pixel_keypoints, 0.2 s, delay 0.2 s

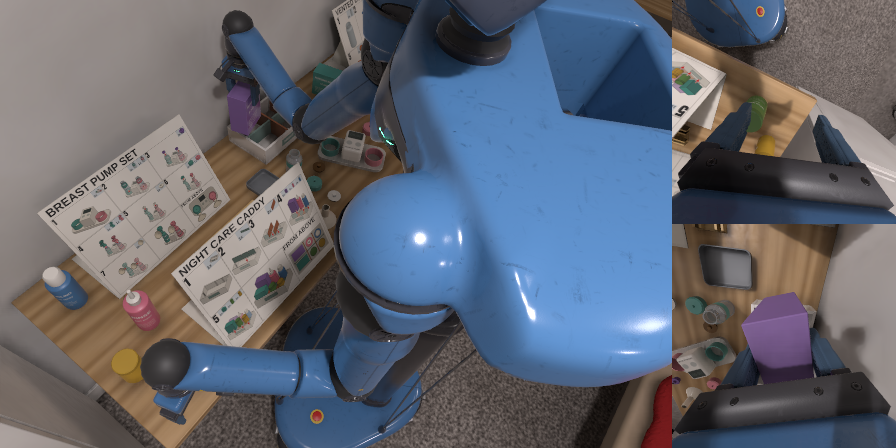R -271 -374 1284, -11 54 83, -94 -32 9, 62. L -292 343 878, -10 54 83, -35 77 -54, 84. Base. Camera 1131, 10 -54 -83

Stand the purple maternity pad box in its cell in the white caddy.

R409246540420305534402289540 L343731500 B500500500
